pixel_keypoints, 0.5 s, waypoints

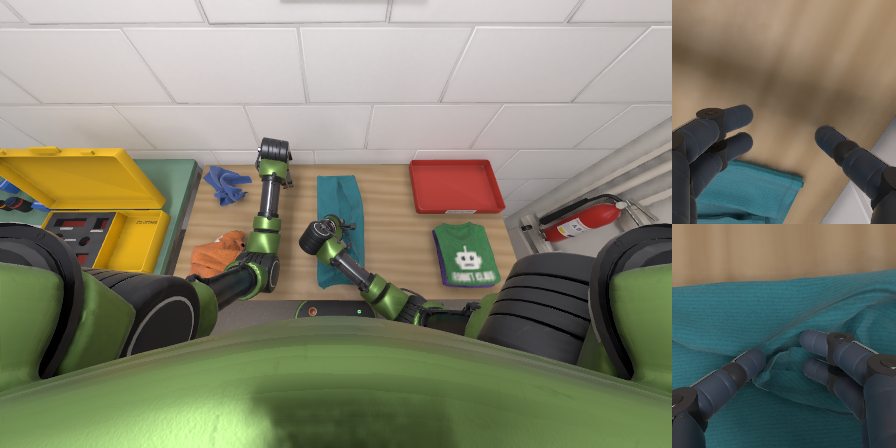R 40 55 850, 44 35 82, 0 92 -40, 26, tips 0 -22 145, 12 20 147, -12 21 147. L -196 -182 886, 0 40 91, -26 -88 39, 45, tips 0 32 145, 12 -31 146, -12 -30 147. Base. Head 0 66. Camera 839, 0 -40 -91

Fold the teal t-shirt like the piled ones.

R504488441512498460512519454t500499500i500500500m500500500 L443399500449418502451442497t500500500i500500500m500500500 B500500500
